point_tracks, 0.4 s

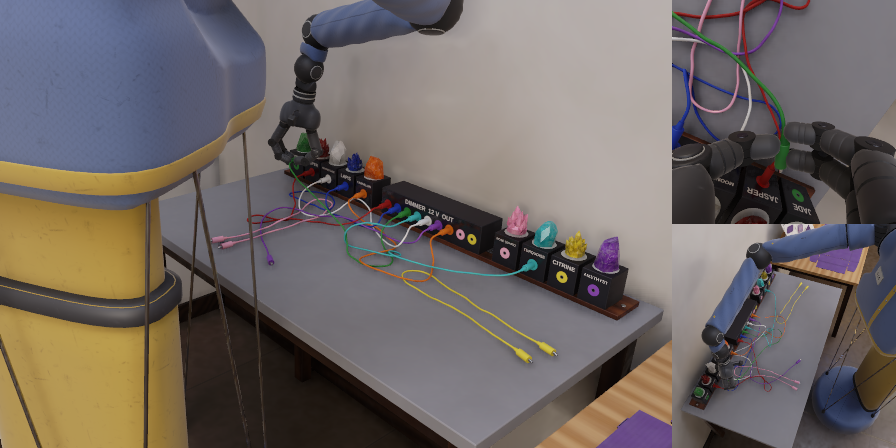R -119 -168 1894, -19 88 44, -92 -31 22, 3, tips 0 -15 158, 15 9 160, -15 12 160. Base. Camera 723, 2 -91 -41
0: (298.7, 120.1, 1.841)
1: (295.2, 162.8, 1.891)
2: (287.4, 160.3, 1.896)
3: (0.000, -0.015, 0.158)
4: (0.015, 0.009, 0.160)
5: (-0.015, 0.012, 0.160)
base: (0.000, 0.000, 0.000)

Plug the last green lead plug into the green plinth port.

0: (286.7, 121.1, 1.917)
1: (283.0, 161.0, 1.973)
2: (278.2, 158.1, 1.983)
3: (0.000, 0.006, 0.143)
4: (0.015, -0.009, 0.148)
5: (-0.015, -0.006, 0.148)
